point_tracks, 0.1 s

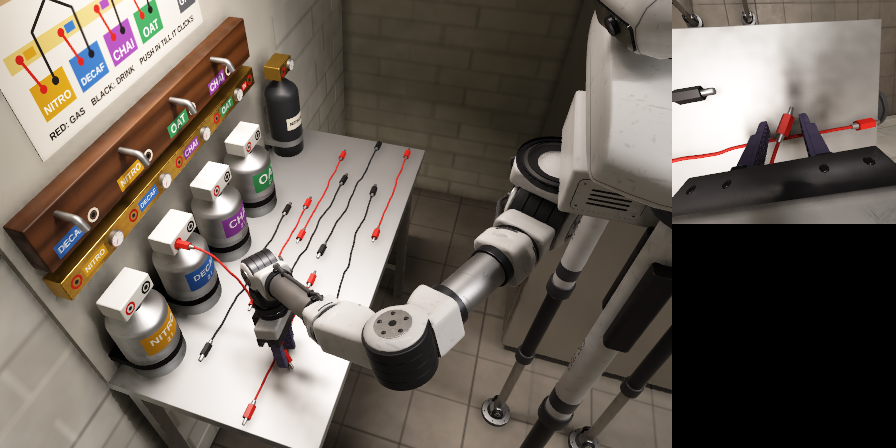R -106 274 1069, 16 84 52, -24 55 -80, 42. Base. Camera 987, -4 -69 -73
0: (272.6, 309.5, 1.006)
1: (289.6, 341.1, 1.094)
2: (280.5, 362.9, 1.044)
base: (0.000, 0.000, 0.000)

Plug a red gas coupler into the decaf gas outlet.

0: (272.4, 309.0, 1.007)
1: (286.7, 347.7, 1.078)
2: (283.5, 355.3, 1.061)
